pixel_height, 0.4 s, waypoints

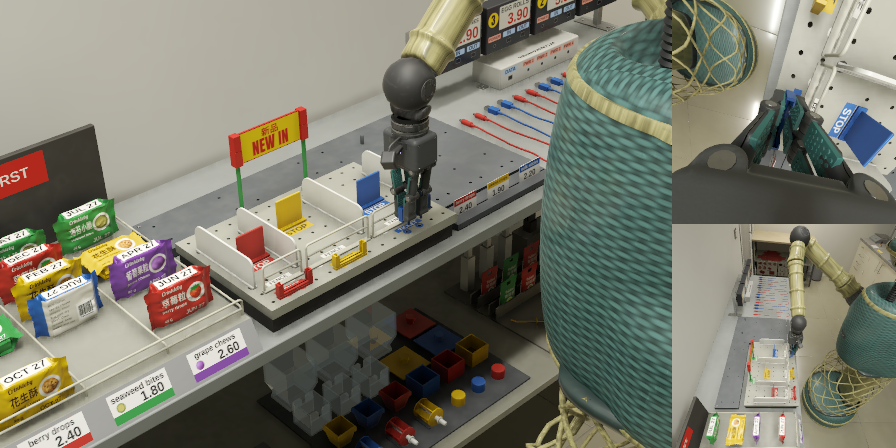R 91 925 1551, 1 100 0, -66 0 75, 10. Camera 975, -2 52 85, 100 4 0

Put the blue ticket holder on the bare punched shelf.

R409210041500500501497
